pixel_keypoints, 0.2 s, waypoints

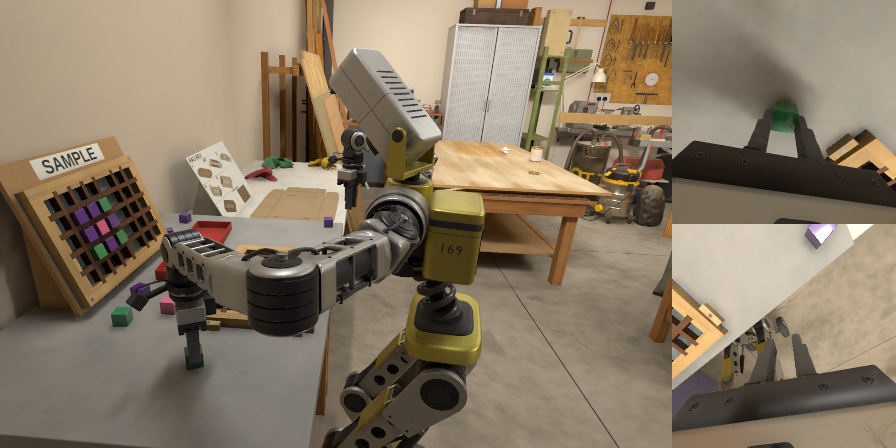R 48 -63 1343, -3 94 34, 48 -29 83, 23. L -268 237 785, -4 94 35, -39 -33 86, 31. Base. Camera 536, 3 -94 -35

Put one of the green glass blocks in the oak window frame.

R515415499511472500517467500 L350581484356657481357676491 B500500500
